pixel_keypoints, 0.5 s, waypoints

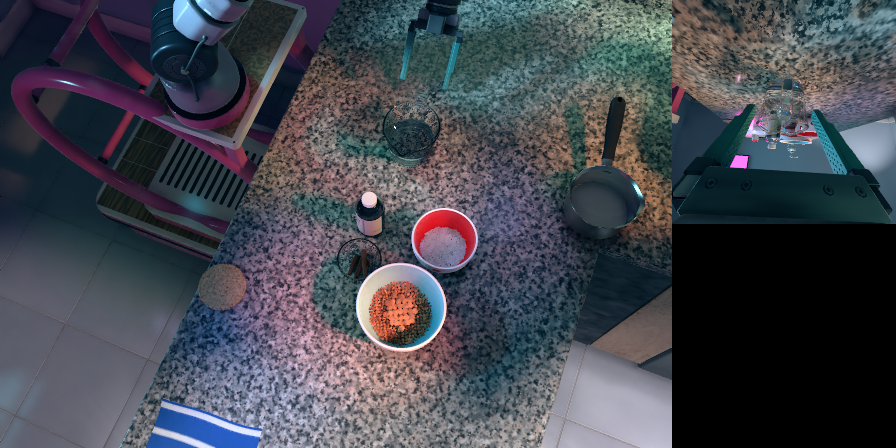R 187 -306 1414, -17 89 43, 94 27 -18, 80. Camera 1327, -8 -36 -93

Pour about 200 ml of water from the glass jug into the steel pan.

R598219516572299512600308518
